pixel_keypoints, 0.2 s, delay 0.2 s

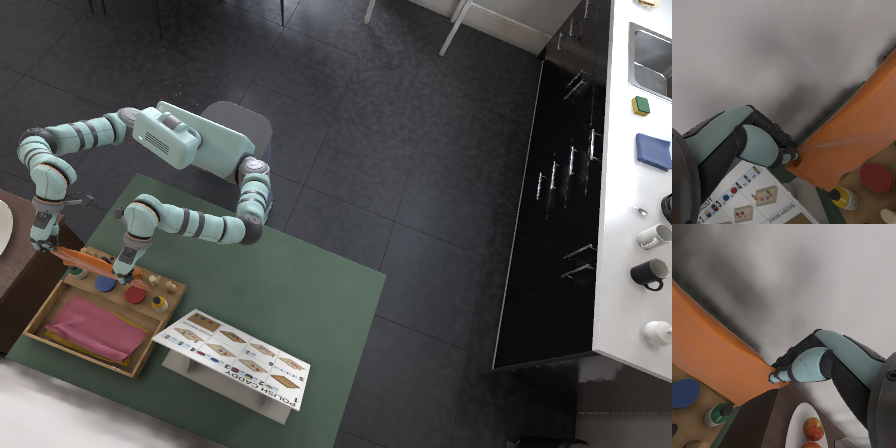R -740 58 1077, -24 55 80, -29 74 -60, 0, tips 14 33 106, 19 44 106, 4 45 108. L -545 138 1080, -24 56 80, 30 -74 61, 0, tips 13 -31 105, 18 -41 105, 4 -39 103. Base. Camera 2214, 19 -41 -89

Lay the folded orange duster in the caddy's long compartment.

R197523501215554501210563501t503535484i496478489m500485492 L278573501289599501284608501t503472487i498519490m500504498
